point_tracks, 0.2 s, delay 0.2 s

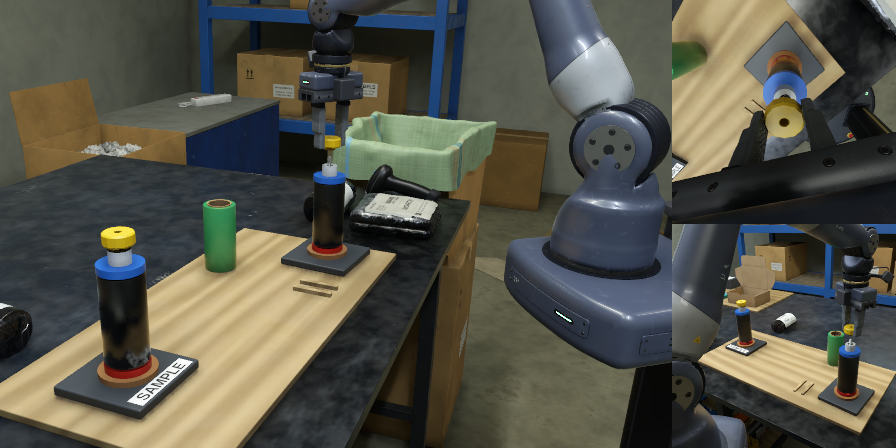R -11 -151 1220, -3 95 32, 77 -19 62, 38. Base. Camera 509, 3 -94 -33
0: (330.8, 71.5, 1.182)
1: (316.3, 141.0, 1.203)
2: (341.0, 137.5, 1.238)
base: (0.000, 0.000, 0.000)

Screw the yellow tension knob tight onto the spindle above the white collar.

0: (330.4, 77.4, 1.185)
1: (323.9, 145.5, 1.218)
2: (333.0, 144.1, 1.231)
